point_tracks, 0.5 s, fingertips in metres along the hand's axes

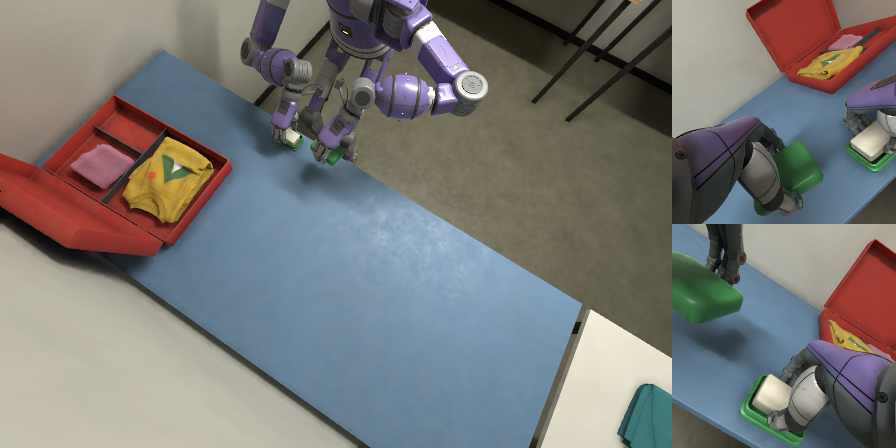R -165 -311 1216, -2 36 93, -54 78 -31, 40, tips 16 17 124, 21 72 125, 4 72 125, -13 72 121. L -31 -246 1118, -13 28 95, 67 -69 29, 61, tips 15 -10 124, 21 -85 126, 4 -85 125, -13 -85 122. Base. Camera 1899, 8 -32 -94
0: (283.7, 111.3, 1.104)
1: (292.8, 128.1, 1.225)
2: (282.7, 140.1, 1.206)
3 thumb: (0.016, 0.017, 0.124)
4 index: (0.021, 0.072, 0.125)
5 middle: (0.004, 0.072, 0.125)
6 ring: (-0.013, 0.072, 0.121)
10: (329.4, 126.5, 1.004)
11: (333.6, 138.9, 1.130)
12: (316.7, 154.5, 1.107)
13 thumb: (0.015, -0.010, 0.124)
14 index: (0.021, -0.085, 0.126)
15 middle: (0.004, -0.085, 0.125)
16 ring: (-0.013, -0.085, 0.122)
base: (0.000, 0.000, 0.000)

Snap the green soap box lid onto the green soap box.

0: (283.6, 111.4, 1.104)
1: (293.4, 127.4, 1.226)
2: (282.1, 141.0, 1.205)
3 thumb: (0.016, 0.012, 0.125)
4 index: (0.021, 0.075, 0.125)
5 middle: (0.004, 0.077, 0.125)
6 ring: (-0.013, 0.077, 0.121)
10: (329.4, 126.5, 1.004)
11: (332.0, 140.3, 1.127)
12: (318.3, 153.0, 1.109)
13 thumb: (0.016, -0.028, 0.122)
14 index: (0.020, -0.075, 0.125)
15 middle: (0.004, -0.079, 0.124)
16 ring: (-0.012, -0.082, 0.122)
